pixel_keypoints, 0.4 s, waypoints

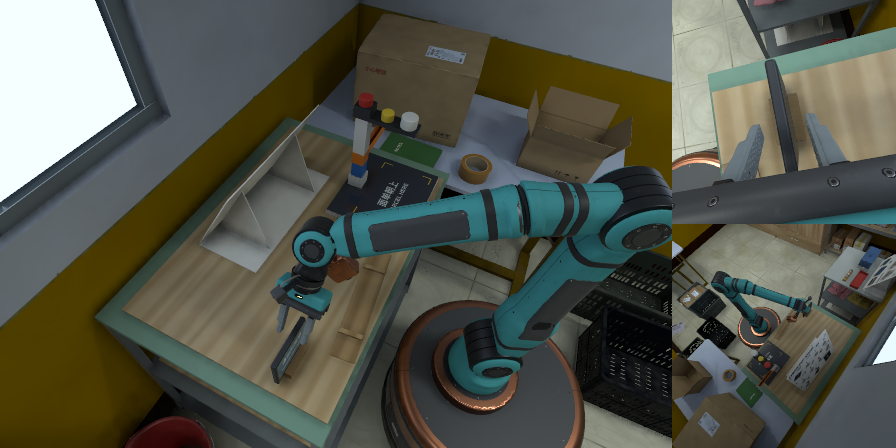R -93 233 886, -25 89 39, -89 -37 26, 48. Base. Camera 959, 4 -63 -78

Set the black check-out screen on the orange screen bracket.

R466608518467685518441665517 B501501500
